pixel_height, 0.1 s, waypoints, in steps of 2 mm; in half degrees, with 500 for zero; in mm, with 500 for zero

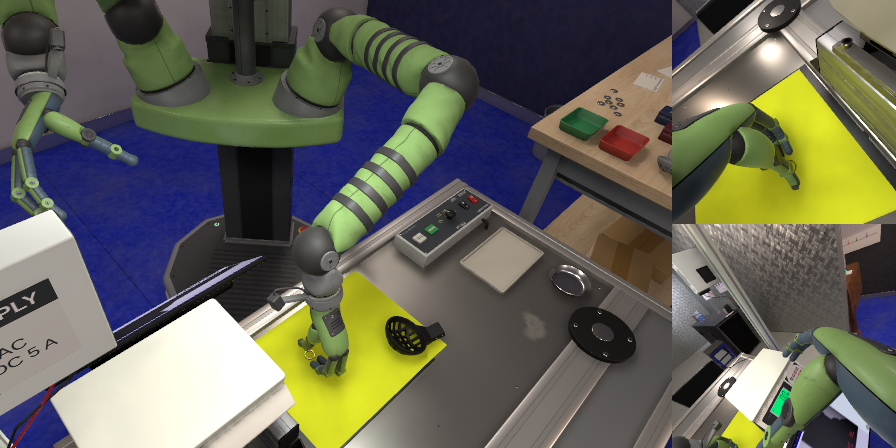R -309 474 555, 73 60 -34, -47 6 -88, 118, tips 15 -28 141, 23 110 144, 6 110 144. L 18 813 509, -25 93 26, -64 -36 68, 30, tips 15 -18 147, 23 -63 143, 6 -63 143. Camera 1625, 6 68 73, 100 -8 0

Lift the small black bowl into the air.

R095184575 L311352405500500500501t499500499i501499501m500499500
